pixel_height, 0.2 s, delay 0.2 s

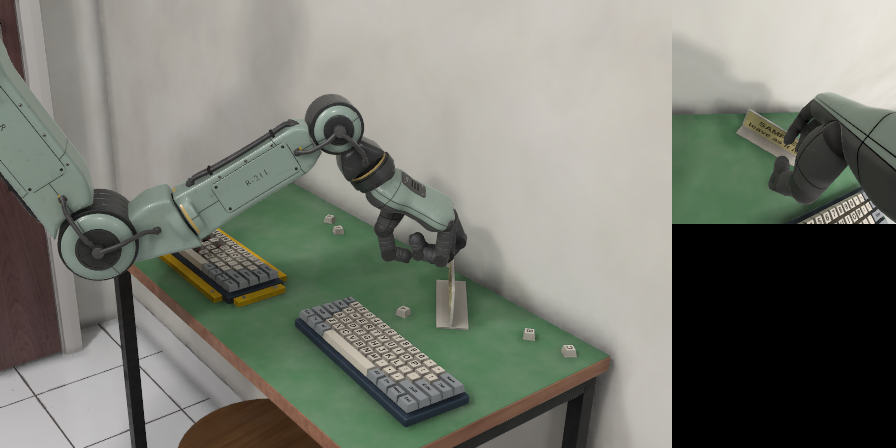R 128 578 1159, 1 99 12, 100 0 -9, 11, tips 22 35 129, 23 77 130, 8 52 90, -13 49 80. Base. Camera 650, 0 41 91, 100 -1 0

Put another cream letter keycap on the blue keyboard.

R484280074503515500500t500500500i500499500m500500499r500500500 B500500500
